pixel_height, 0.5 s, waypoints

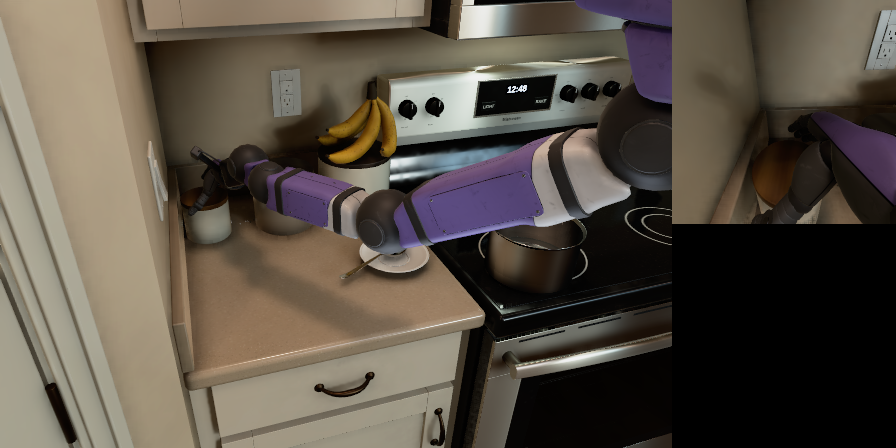R -309 509 1024, -66 75 11, 2 -12 99, 93, tips 15 -19 117, 21 113 114, 4 115 117, -12 115 114, -28 110 92. Base. Camera 606, 0 50 87, 100 0 0

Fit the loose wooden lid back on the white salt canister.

R198186117t500500500i500500500m500500500r500499501l500500500 B500500500
